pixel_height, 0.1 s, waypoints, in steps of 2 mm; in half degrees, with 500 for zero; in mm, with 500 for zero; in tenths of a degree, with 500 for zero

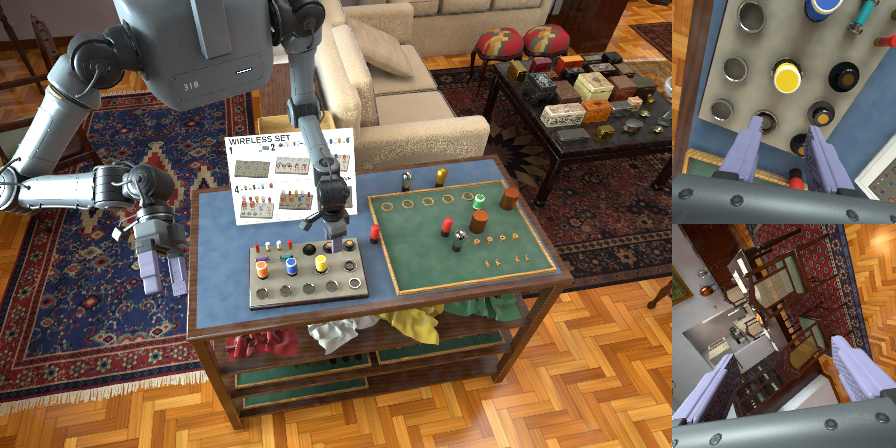R -313 735 488, 24 47 -85, 14 85 51, 94. L -4 1076 877, 2 100 0, -37 1 93, 44. Base. Camera 2030, 0 75 66, 100 0 0

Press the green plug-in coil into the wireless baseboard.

R166287648 L348235477499498502500 B499500500
